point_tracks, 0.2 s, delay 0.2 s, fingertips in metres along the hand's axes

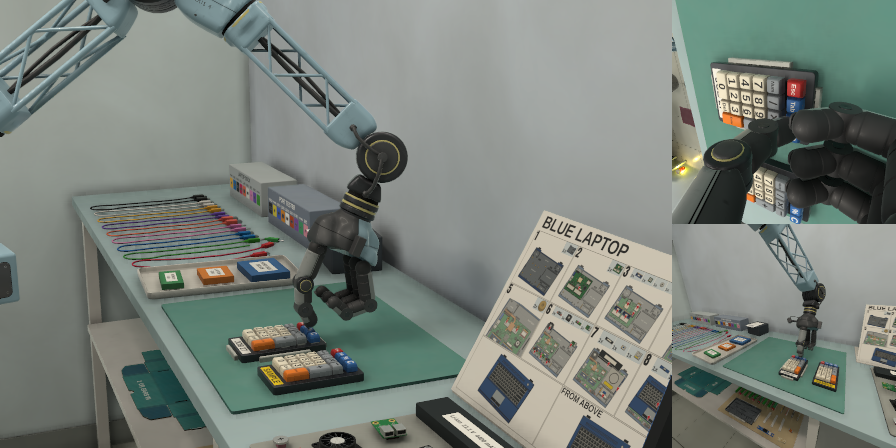R -39 146 1527, -40 91 8, 86 35 39, 0, tips 0 1 176, 30 14 132, 0 15 132, -30 14 132. Camera 561, -1 -97 -24
0: (340.6, 245.5, 1.518)
1: (305.3, 311.1, 1.523)
2: (316.0, 314.9, 1.530)
3 thumb: (0.000, 0.001, 0.176)
4 index: (0.030, 0.014, 0.132)
5 middle: (0.000, 0.015, 0.132)
6 ring: (-0.030, 0.014, 0.132)

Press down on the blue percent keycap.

0: (339.8, 256.2, 1.520)
1: (304.8, 321.7, 1.526)
2: (315.5, 325.4, 1.533)
3 thumb: (0.000, 0.000, 0.176)
6 ring: (-0.030, 0.015, 0.133)
